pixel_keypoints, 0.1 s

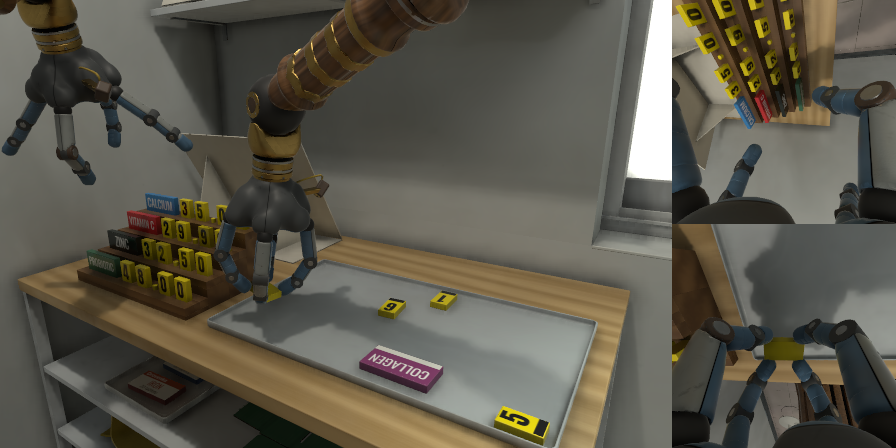R -114 96 759, -12 92 37, 4 38 -92, 44, tips 0 -32 178, 30 -1 177, -2 31 178, -30 1 178. L -397 -116 803, 1 78 62, 2 62 -78, 100, tips 0 59 179, 146 0 157, 0 -60 179, -146 0 158. Base. Camera 377, -2 -96 -28

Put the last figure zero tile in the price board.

R448472472436558477428582497t500504498i495504498m503495498r504495499 L242294499252426497279371502t500500500i500500500m500500500r500500500 B500500500
